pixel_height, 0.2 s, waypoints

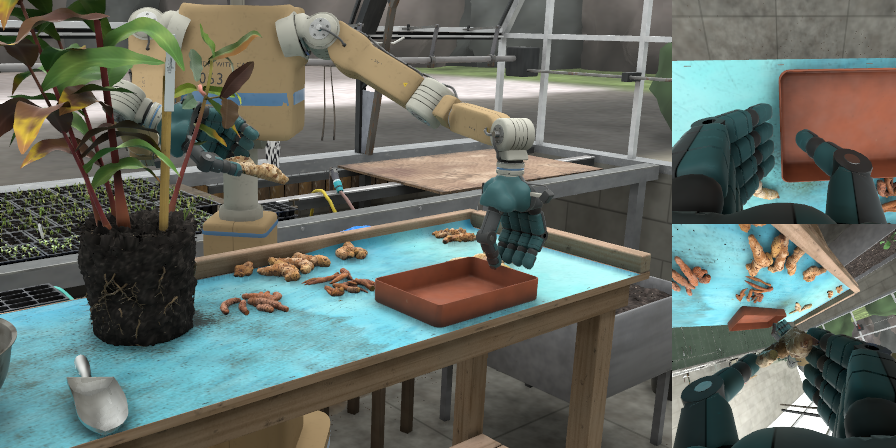R -215 283 1720, 90 44 4, 13 -34 93, 64, tips 0 -48 180, 43 42 183, 14 42 183, -14 42 183, -43 42 183. L 380 486 1672, -1 100 -6, -80 -4 -60, 32, tips 0 31 180, 43 -27 183, 14 -27 183, -14 -27 183, -43 -27 183. Camera 563, 0 24 97, 100 -2 0

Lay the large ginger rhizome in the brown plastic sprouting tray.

R235155281500500500485t500521497i500491499m500490498r500491499l500491499 L504260063500500500498t500498500i500501500m500501500r500501500l500501500
